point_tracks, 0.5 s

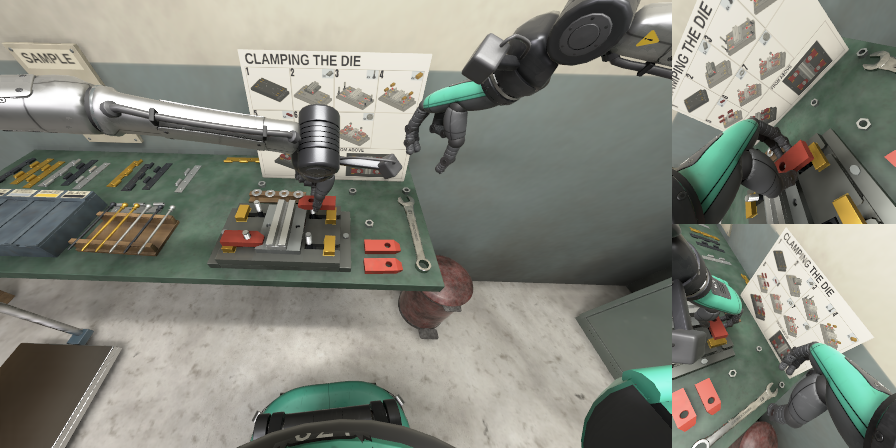R 162 -122 399, -1 65 76, -48 -67 57, 52, tips 15 13 124, 23 80 125, 7 80 125, -10 40 66, -21 39 59. L -40 -54 481, -20 62 76, -4 77 -64, 24, tips 15 -26 124, 25 -65 126, 5 -66 125, -10 -43 56, -22 -41 51. Base. Camera 426, 1 -65 -76
0: (453.6, 77.5, 0.308)
1: (441.0, 165.1, 0.379)
2: (412.3, 144.9, 0.419)
3: (0.015, 0.013, 0.124)
4: (0.023, 0.080, 0.125)
5: (0.007, 0.080, 0.125)
6: (-0.010, 0.040, 0.066)
7: (-0.021, 0.039, 0.059)
10: (325.7, 149.4, 0.390)
11: (315.5, 205.4, 0.467)
12: (317.3, 191.0, 0.495)
13: (0.015, -0.026, 0.124)
14: (0.025, -0.065, 0.126)
15: (0.005, -0.066, 0.125)
16: (-0.010, -0.043, 0.056)
17: (-0.022, -0.041, 0.051)
base: (0.000, 0.000, 0.000)

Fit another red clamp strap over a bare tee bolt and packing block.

0: (453.8, 77.5, 0.307)
1: (441.1, 165.2, 0.378)
2: (412.3, 144.9, 0.419)
10: (326.5, 162.5, 0.409)
11: (316.8, 211.7, 0.491)
12: (318.1, 202.1, 0.509)
13: (0.019, -0.055, 0.114)
14: (0.023, -0.050, 0.121)
15: (0.005, -0.052, 0.119)
17: (-0.021, -0.041, 0.052)
